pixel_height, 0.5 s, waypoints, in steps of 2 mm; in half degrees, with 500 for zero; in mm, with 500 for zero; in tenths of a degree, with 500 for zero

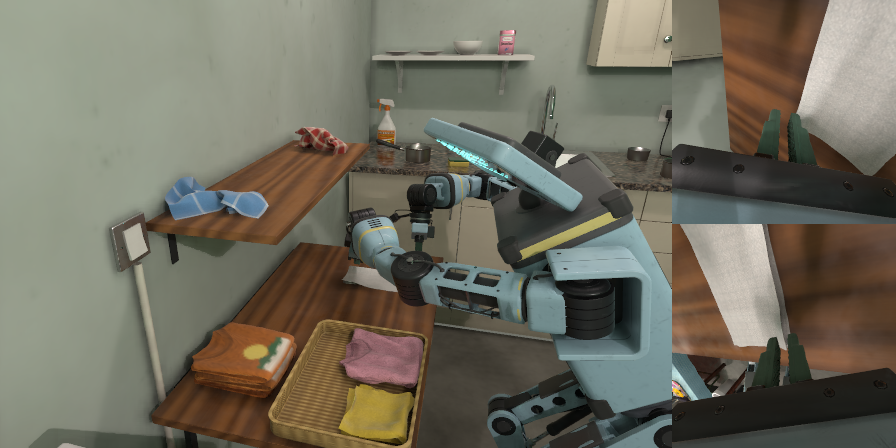R 249 644 1296, -6 94 -33, 18 34 92, 11. L 63 644 1327, -3 82 57, -25 54 -80, 11. Base. Camera 1491, 0 37 93, 100 1 0

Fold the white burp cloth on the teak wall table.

R417258430510500499501 L356255430494499501500 B500500500
